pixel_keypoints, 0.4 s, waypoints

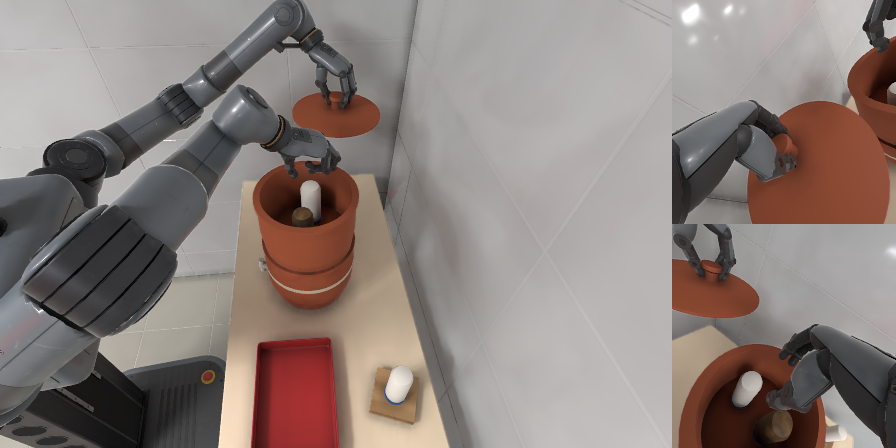R -56 -118 780, -1 52 85, 95 -25 16, 52, tips 17 12 124, 27 81 125, 6 81 124, -13 40 67. L 0 -321 947, 7 70 71, -91 -24 33, 19, tips 18 -29 123, 25 -66 125, 6 -65 125, -14 -58 121. Camera 908, 2 -68 -74

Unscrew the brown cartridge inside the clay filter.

R462361468447430472484438446t500500500i500500500m500500500r500500499 L495242496494312494503314499t506463483i498525490m500516492r500500500
